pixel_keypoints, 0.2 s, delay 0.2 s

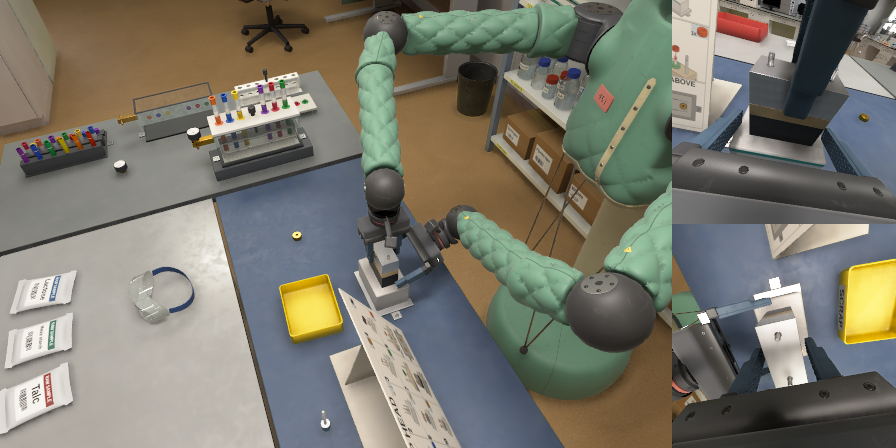R 115 69 1178, 6 68 73, -94 28 -19, 57. L 136 103 1221, -86 51 9, -33 -67 66, 110. Camera 1863, -6 -68 -73

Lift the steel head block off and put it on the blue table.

R546490500 L592525500541534500562591500
